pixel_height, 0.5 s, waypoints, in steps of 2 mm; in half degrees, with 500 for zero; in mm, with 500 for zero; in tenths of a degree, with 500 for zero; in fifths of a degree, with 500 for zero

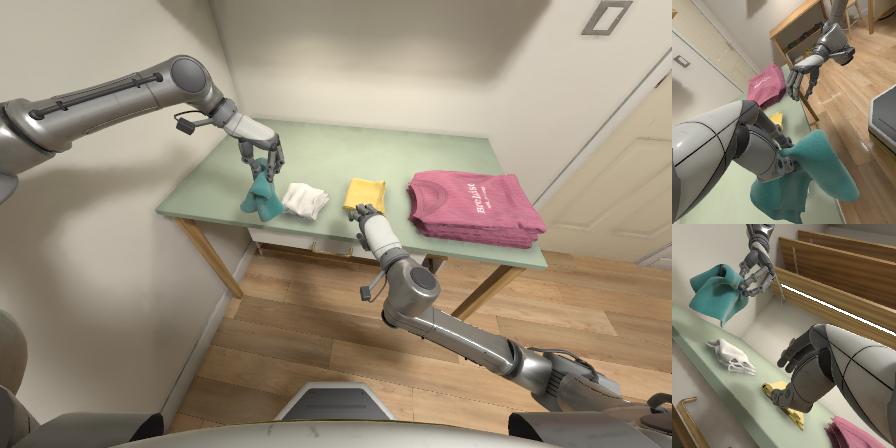R 57 480 405, -25 67 70, -25 -74 62, 35, tips 14 25 134, 25 76 135, 6 77 135, -11 78 132. L -172 366 484, 0 100 0, -100 0 -2, 7, tips 16 -33 135, 26 -55 136, 1 -56 137, -12 -52 132. Base. Head 0 49. Camera 1329, 0 75 66, 100 0 0

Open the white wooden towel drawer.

R339245398516532505501t500500500i500500500m500500500 L267174482500500500493t505459482i493523489m504514493r500500500 B500500500 E499500
